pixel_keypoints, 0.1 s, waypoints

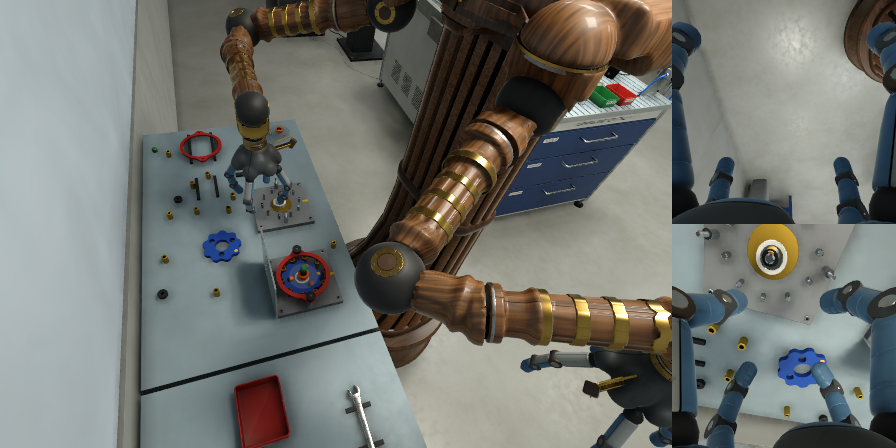R -223 -90 1084, -9 63 77, -19 75 -64, 103, tips 0 -62 179, 61 0 179, 0 61 179, -60 0 179. L 447 309 650, -9 64 76, -85 -45 28, 195, tips 0 110 179, 110 0 179, 0 -110 179, -110 0 179. Base. Camera 1763, 9 -64 -77

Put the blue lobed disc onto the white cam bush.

R376447434372471433397517447t500494500i507500500m500507500r493500500 L801728500 B500501500
